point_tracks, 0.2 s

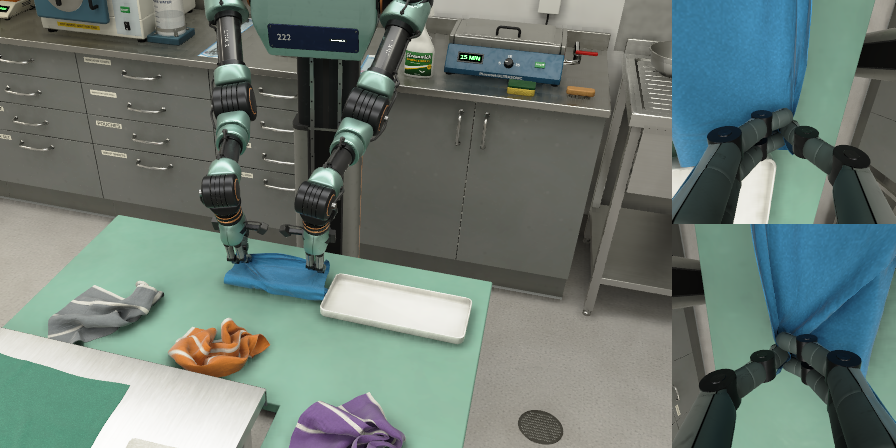R -220 73 1688, 10 61 79, -16 79 -59, 0, tips 0 -5 145, 12 1 146, -12 5 147. L -41 91 1665, 1 60 80, 19 -79 58, 0, tips 0 6 145, 12 -1 146, -12 -5 147. Base. Camera 1884, 1 -84 -55
0: (231.5, 223.0, 1.594)
1: (243.3, 250.5, 1.694)
2: (241.3, 257.3, 1.682)
3: (0.000, -0.005, 0.145)
4: (0.012, 0.001, 0.146)
5: (-0.012, 0.005, 0.147)
10: (315.9, 232.0, 1.568)
11: (318.4, 258.5, 1.671)
12: (316.6, 265.5, 1.659)
13: (0.000, 0.006, 0.145)
14: (0.012, -0.001, 0.146)
15: (-0.012, -0.005, 0.147)
base: (0.000, 0.000, 0.000)

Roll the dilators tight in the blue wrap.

0: (231.6, 222.8, 1.594)
1: (243.3, 250.4, 1.694)
2: (241.3, 257.2, 1.683)
3: (0.000, 0.021, 0.129)
4: (0.012, -0.019, 0.135)
5: (-0.012, -0.016, 0.135)
10: (315.7, 231.7, 1.568)
11: (318.2, 258.3, 1.670)
12: (316.4, 265.3, 1.659)
13: (0.000, -0.019, 0.130)
14: (0.012, 0.018, 0.135)
15: (-0.012, 0.015, 0.136)
